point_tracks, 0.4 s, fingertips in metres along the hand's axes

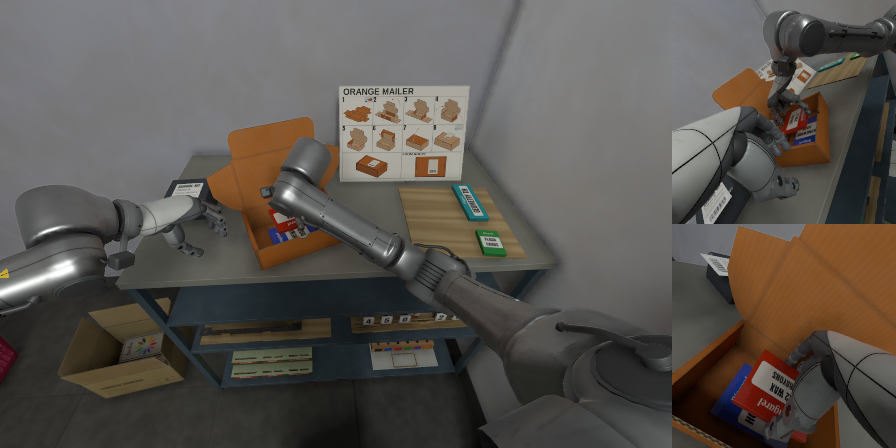R -114 -28 730, 0 72 69, -44 -62 65, 58, tips 10 1 134, 17 101 136, 7 48 68, -11 47 60. L -262 35 578, 15 55 82, -56 73 -39, 40, tips 14 -23 134, 25 -79 135, 6 -79 136, -12 -79 131. Base. Head -19 44. Camera 1408, 0 -72 -69
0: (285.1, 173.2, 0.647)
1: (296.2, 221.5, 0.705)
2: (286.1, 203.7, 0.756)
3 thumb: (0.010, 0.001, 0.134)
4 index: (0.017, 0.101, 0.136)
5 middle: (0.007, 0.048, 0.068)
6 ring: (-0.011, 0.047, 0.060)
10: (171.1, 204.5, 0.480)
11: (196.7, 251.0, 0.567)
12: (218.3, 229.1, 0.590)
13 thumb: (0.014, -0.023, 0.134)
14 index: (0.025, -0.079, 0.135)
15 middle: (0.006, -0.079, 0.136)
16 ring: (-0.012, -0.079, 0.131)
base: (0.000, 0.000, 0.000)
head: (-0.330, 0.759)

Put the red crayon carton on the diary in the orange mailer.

0: (287.5, 189.6, 0.680)
1: (296.8, 232.7, 0.743)
2: (288.9, 218.2, 0.784)
3 thumb: (0.011, 0.019, 0.135)
4 index: (0.017, 0.083, 0.137)
10: (171.2, 204.6, 0.480)
11: (196.8, 251.0, 0.567)
12: (218.3, 229.2, 0.590)
13 thumb: (0.014, -0.024, 0.134)
14 index: (0.025, -0.078, 0.136)
15 middle: (0.006, -0.080, 0.136)
head: (-0.328, 0.759)
